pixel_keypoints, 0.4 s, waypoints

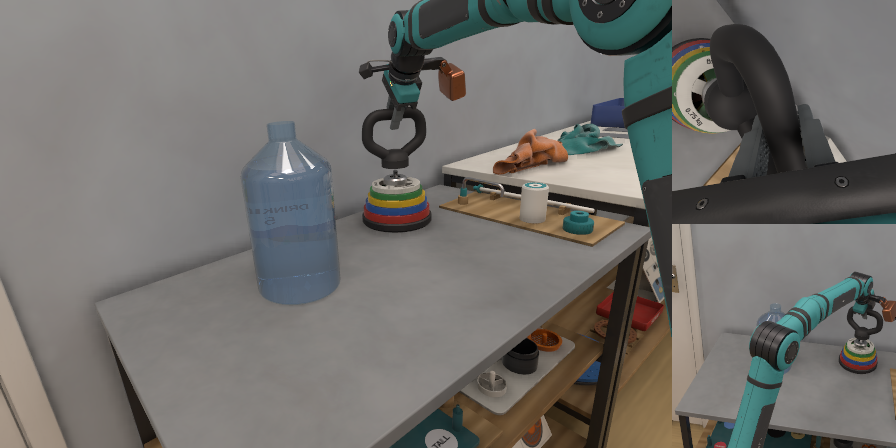R 138 -256 1029, -7 58 81, -24 -80 55, 27. Base. Camera 394, -7 -93 -35

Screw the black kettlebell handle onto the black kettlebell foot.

R565286502557353509554345495 B500500500
